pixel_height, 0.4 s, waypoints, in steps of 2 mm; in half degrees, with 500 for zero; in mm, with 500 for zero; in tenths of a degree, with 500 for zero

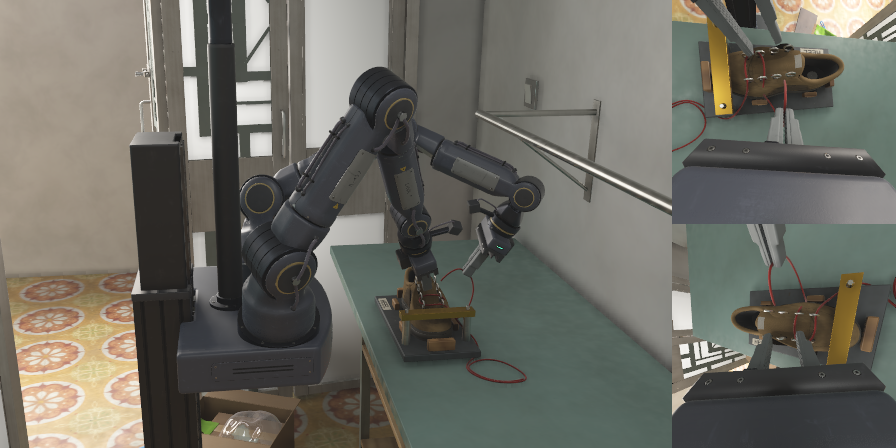R 197 609 1554, 21 81 54, 29 48 -83, 34. L 304 604 1592, -48 86 19, 3 -20 98, 3. Base. Camera 1535, 0 30 95, 100 0 0

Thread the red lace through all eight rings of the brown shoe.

R422277463500500500500 L466270464500484500498
